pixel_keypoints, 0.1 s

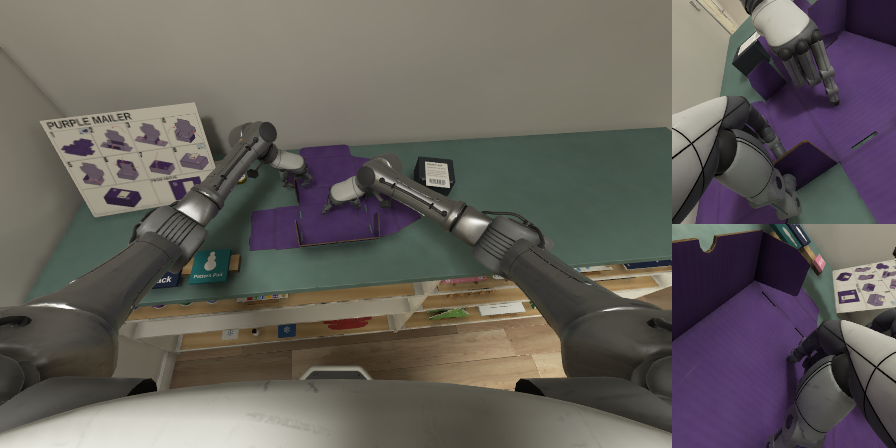R 15 -46 869, -5 38 92, -99 9 -9, 72, tips 9 -10 133, 16 109 135, 7 47 80, -11 43 72. L -130 -130 886, 2 49 87, -99 13 -4, 9, tips 17 -32 122, 18 -67 124, 7 -47 80, -11 -43 72. Base. Head 0 55. Camera 703, 0 -57 -82

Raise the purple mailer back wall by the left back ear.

R506455511515479509493483510t501506501i503490502m500499500 L454404503458442503463441502t501495500i501505500m500500501r500500501 B500500500
